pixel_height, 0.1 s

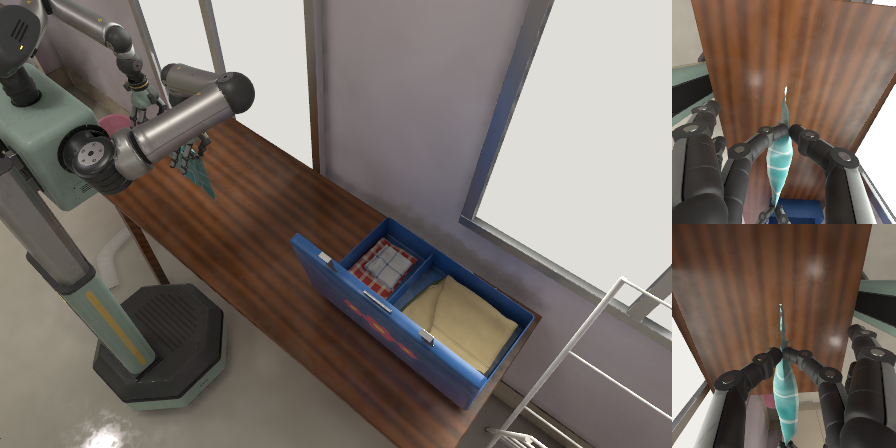R -456 1185 1172, -3 100 2, -64 -1 -77, 0, tips 0 -11 145, 23 78 145, 0 6 147, -23 86 142. L -623 1181 1321, 8 100 -5, 65 -1 76, 0, tips 0 15 144, 23 -78 145, 0 -2 146, -23 -77 145. Base. Camera 1452, 0 80 60, 100 0 0

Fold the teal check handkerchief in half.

Rt500514493i500501499m500478488r500501498 L155121271t500488495i500500500m500518490r500499500 B500500500
